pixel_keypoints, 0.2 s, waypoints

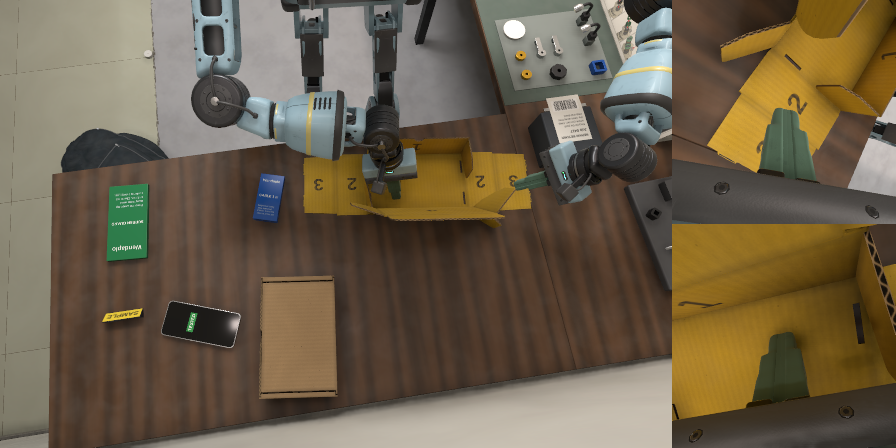R 138 -71 1048, 24 54 81, -97 10 22, 0. L 394 -84 965, -54 15 83, -40 -91 -9, 0. Base. Camera 1008, 1 -26 -96

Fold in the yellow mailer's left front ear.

R551406512562454512553455512 L738458499679466491682479494 B500500500
